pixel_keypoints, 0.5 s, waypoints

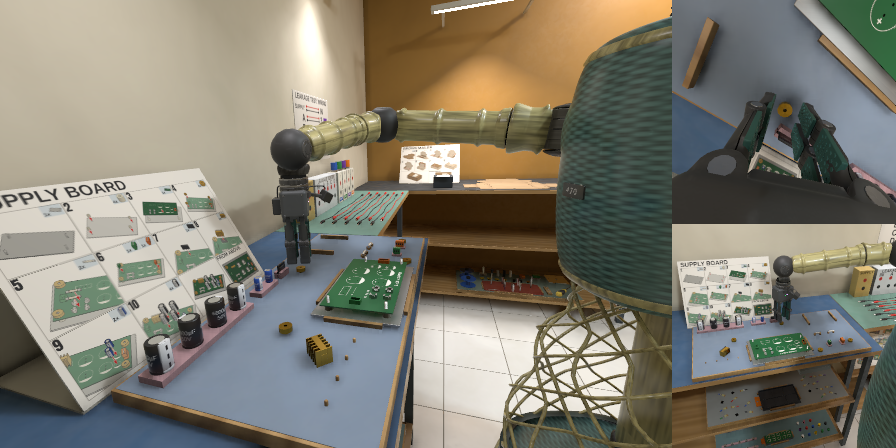R -84 66 723, 5 97 24, 2 24 -97, 33. Base. Camera 300, -5 -97 -24

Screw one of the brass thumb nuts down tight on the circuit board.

R460481506465550506463562506 B500500500
